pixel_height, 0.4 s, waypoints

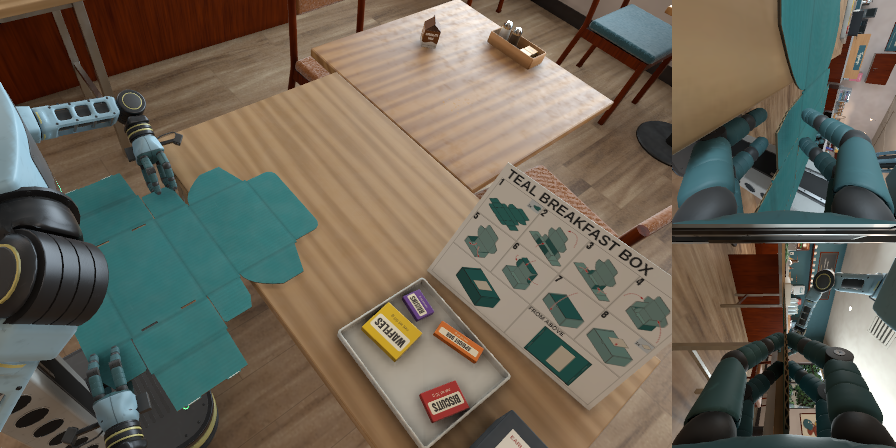R -331 897 315, -45 -1 90, 0 -100 -1, 0, tips 18 -5 131, 19 9 131, -19 8 132, -19 -6 131. L -314 894 732, 46 45 -77, 28 -89 -35, 35, tips 19 26 131, 19 -25 131, -19 -26 132, -19 25 131. Base. Camera 899, 9 80 59, 99 -11 0

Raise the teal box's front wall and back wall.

R105358001500500500500t500510495i500485492m500482491r500516491 L173203004500500500501t500500500i500500500m500500500r500499500
